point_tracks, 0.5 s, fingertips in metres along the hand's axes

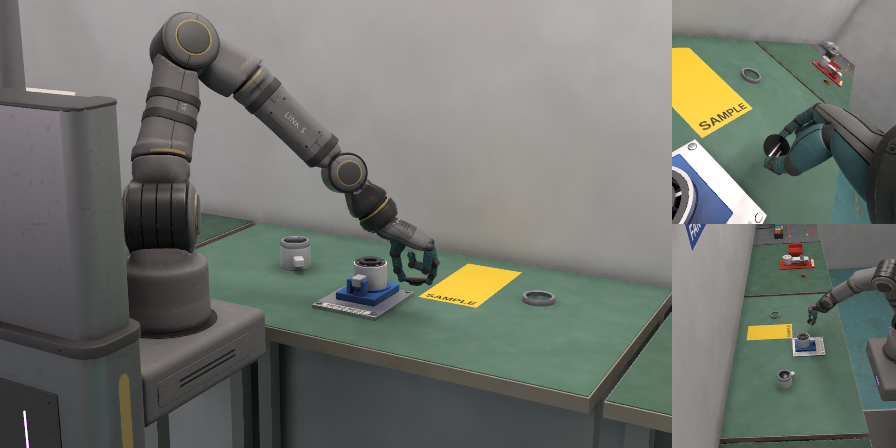R 131 87 1650, 8 87 48, 94 10 -32, 20, tips 12 17 105, 13 62 106, 5 37 55. Base. Camera 598, 0 -96 -27
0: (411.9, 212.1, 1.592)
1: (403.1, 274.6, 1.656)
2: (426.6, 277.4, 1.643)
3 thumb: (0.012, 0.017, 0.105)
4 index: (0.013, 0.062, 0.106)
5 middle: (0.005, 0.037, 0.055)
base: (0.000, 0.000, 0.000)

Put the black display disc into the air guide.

0: (368.7, 178.7, 1.674)
1: (364.8, 242.8, 1.727)
2: (378.9, 244.2, 1.719)
3 thumb: (0.013, 0.024, 0.103)
4 index: (0.014, 0.054, 0.105)
